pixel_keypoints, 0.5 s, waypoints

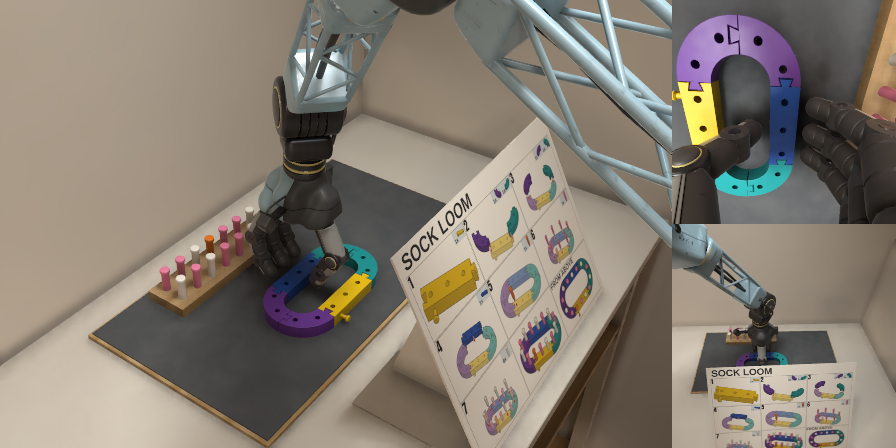R -56 61 1231, -7 78 62, -82 -40 41, 43, tips 0 -36 176, 30 31 178, 0 30 178, -30 30 178. Base. Camera 823, 2 -81 -59

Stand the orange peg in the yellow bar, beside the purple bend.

R451411478469518482433506472t500503500i500501500m500500500r500500500 B501500500
